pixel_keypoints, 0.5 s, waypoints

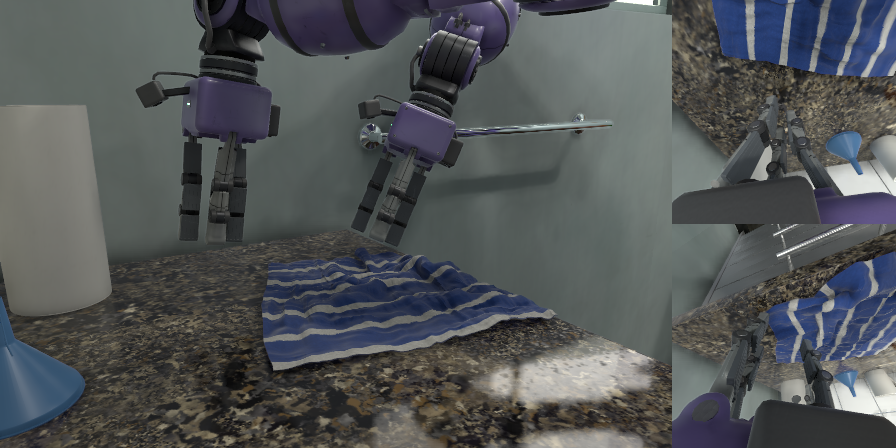R 63 2 700, -39 92 4, -4 3 -100, 54. L -143 3 581, -13 98 15, 46 19 -87, 8. Camera 1129, -3 -97 -23

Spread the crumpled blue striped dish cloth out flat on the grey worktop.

R577366483564492485539486504 L388350500382508497375499503
